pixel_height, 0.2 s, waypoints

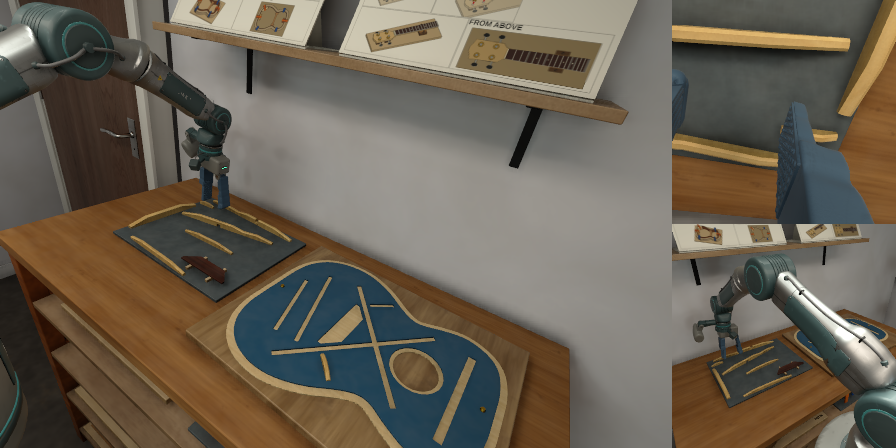R -331 482 965, -10 99 5, -83 -12 55, 62. Base. Camera 548, 7 47 88, 99 -14 0

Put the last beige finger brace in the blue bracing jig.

R203191063501494500500 B500500500
